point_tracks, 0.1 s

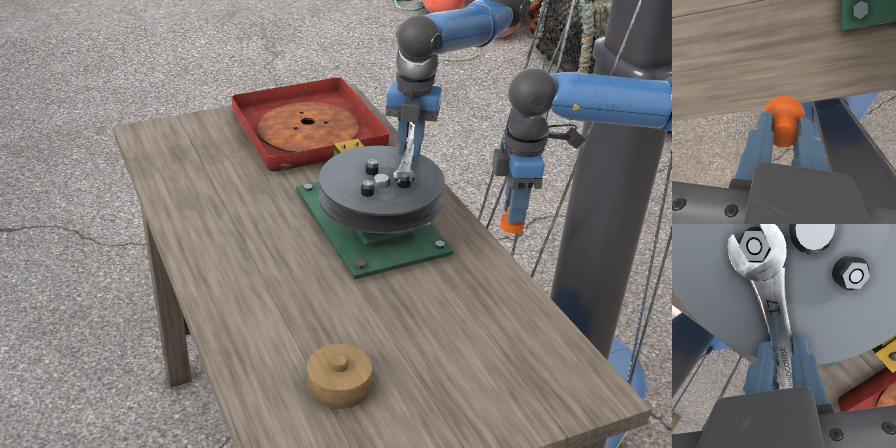R 140 -146 1657, -2 81 59, -98 -14 16, 17. L 306 -24 1492, 0 81 59, -3 -59 81, 22. Base. Camera 994, 1 -81 -58
0: (413.5, 89.0, 1.587)
1: (418.8, 147.1, 1.654)
2: (399.3, 144.6, 1.660)
10: (523.1, 148.4, 1.422)
11: (511.7, 201.9, 1.509)
12: (516.6, 216.0, 1.475)
base: (0.000, 0.000, 0.000)

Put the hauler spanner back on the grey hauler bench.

0: (418.2, 89.1, 1.583)
1: (419.5, 147.0, 1.651)
2: (409.2, 145.3, 1.656)
10: (524.1, 148.8, 1.421)
11: (513.7, 205.9, 1.500)
12: (516.1, 212.7, 1.483)
